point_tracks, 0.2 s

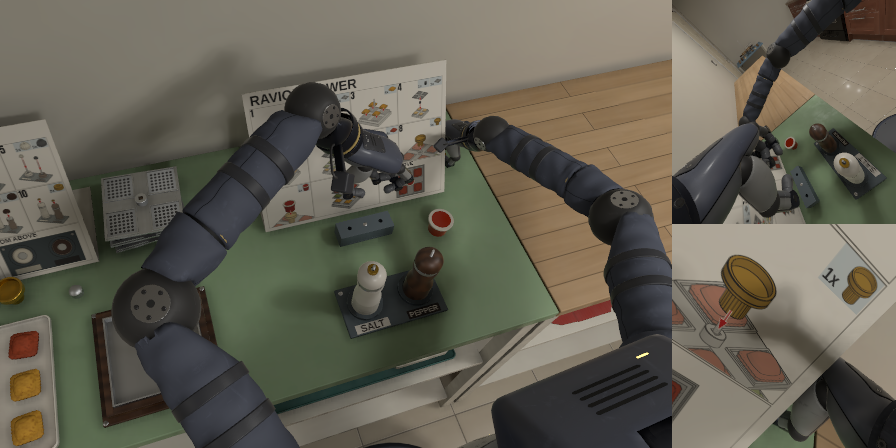R 255 -165 1312, -7 52 85, -31 -83 47, 7, tips 18 30 106, 18 61 108, 6 43 71, -10 40 63, -21 39 57. L 60 -48 880, -7 52 85, -97 15 -18, 18, tips 17 -24 106, 17 -70 107, 6 -44 74, -10 -40 66, -22 -39 60. Base. Camera 1015, 7 -52 -85
0: (453.4, 121.4, 1.210)
1: (442.8, 159.1, 1.306)
2: (438.3, 150.7, 1.318)
3: (0.018, 0.030, 0.106)
4: (0.018, 0.061, 0.108)
5: (0.006, 0.043, 0.071)
6: (-0.010, 0.040, 0.063)
7: (-0.021, 0.039, 0.057)
10: (383.1, 145.7, 0.779)
11: (360.8, 194.9, 0.877)
12: (383.1, 191.6, 0.884)
13: (0.017, -0.024, 0.106)
14: (0.017, -0.070, 0.107)
15: (0.006, -0.044, 0.074)
16: (-0.010, -0.040, 0.066)
17: (-0.022, -0.039, 0.060)
base: (0.000, 0.000, 0.000)

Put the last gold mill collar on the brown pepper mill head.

0: (456.4, 115.5, 1.193)
1: (444.8, 153.0, 1.291)
2: (441.4, 146.7, 1.300)
3: (0.018, 0.033, 0.105)
4: (0.019, 0.058, 0.107)
5: (0.006, 0.043, 0.068)
6: (-0.010, 0.040, 0.060)
7: (-0.021, 0.039, 0.056)
10: (383.1, 145.8, 0.778)
11: (360.8, 195.0, 0.877)
12: (383.3, 191.6, 0.884)
17: (-0.021, -0.039, 0.060)
